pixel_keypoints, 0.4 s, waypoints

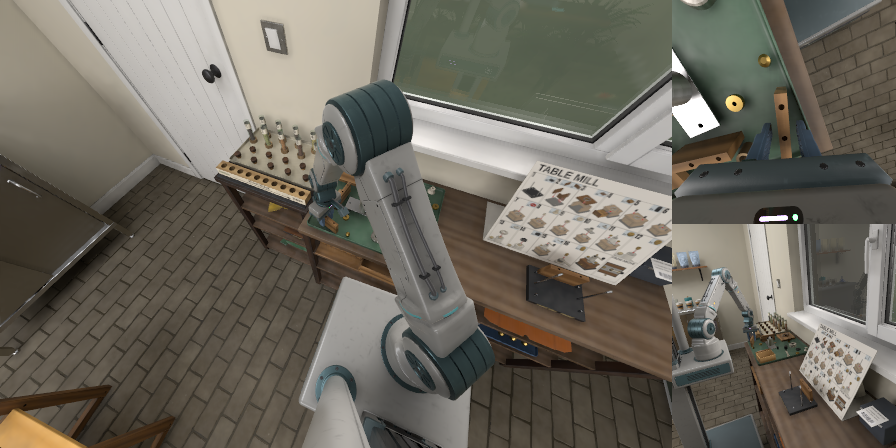R -36 -18 832, 0 50 86, -67 64 -38, 34. Base. Camera 754, 0 -50 -87

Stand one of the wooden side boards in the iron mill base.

R488463500492488494487494507 B500500500
